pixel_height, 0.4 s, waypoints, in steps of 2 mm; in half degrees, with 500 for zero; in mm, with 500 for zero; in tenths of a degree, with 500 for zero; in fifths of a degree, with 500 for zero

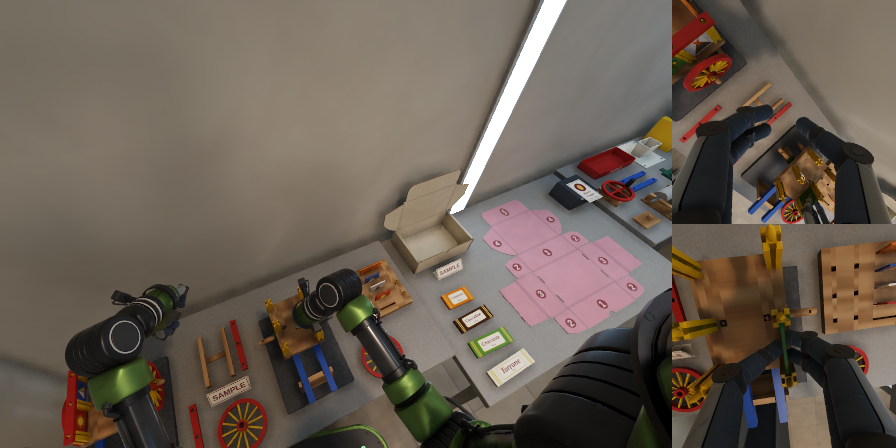R -59 807 314, -1 97 22, 91 -8 40, 0, tips 0 -8 145, 12 8 146, -12 8 146. L -364 672 277, -19 94 30, 34 -22 91, 26, tips 0 22 145, 12 -20 146, -12 -21 146. Base. Head -10 51. Camera 1793, 0 78 62, 100 0 0

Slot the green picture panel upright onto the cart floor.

R313319493500500500502t500498500i500502500m500502500 L174312561500500500499t500500500i500500500m500501500 B500500500
